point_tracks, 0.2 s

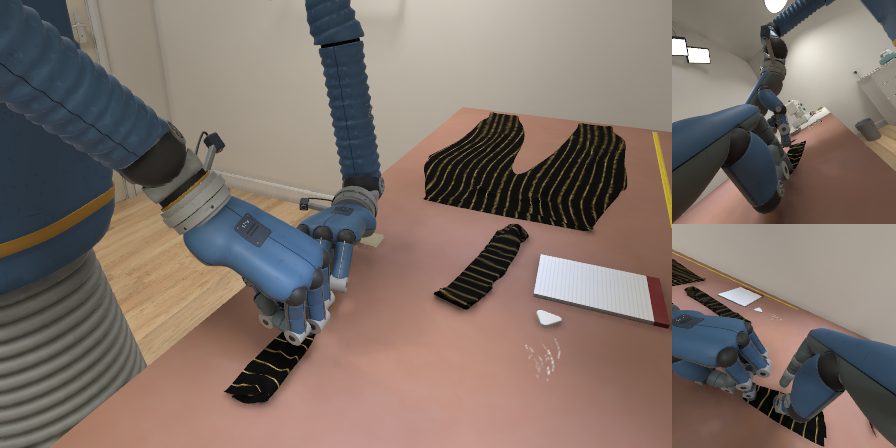R -63 141 729, 6 77 63, 92 20 -33, 7, tips 27 52 198, 29 98 200, 11 70 120, -18 64 107. L -49 146 804, -18 95 -24, 20 27 94, 0, tips 37 -71 128, 33 -69 195, 10 -70 120, -19 -65 107. Camera 521, 0 -89 -46
0: (282.3, 259.3, 0.653)
1: (284.8, 315.4, 0.733)
2: (300.6, 320.1, 0.724)
3: (0.027, 0.052, 0.198)
4: (0.029, 0.098, 0.200)
5: (0.011, 0.070, 0.120)
6: (-0.018, 0.064, 0.107)
10: (319.3, 241.3, 0.832)
11: (306.8, 312.1, 0.813)
12: (303.6, 310.9, 0.794)
13: (0.037, -0.071, 0.128)
14: (0.033, -0.069, 0.195)
15: (0.010, -0.070, 0.120)
16: (-0.019, -0.065, 0.107)

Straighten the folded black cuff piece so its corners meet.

0: (282.3, 258.8, 0.653)
1: (284.7, 315.0, 0.733)
2: (300.7, 319.7, 0.724)
3: (0.026, 0.052, 0.198)
4: (0.028, 0.098, 0.200)
10: (319.1, 242.4, 0.834)
11: (306.8, 313.1, 0.816)
12: (303.7, 311.9, 0.797)
13: (0.037, -0.071, 0.129)
14: (0.035, -0.060, 0.191)
15: (0.010, -0.070, 0.119)
16: (-0.018, -0.064, 0.107)
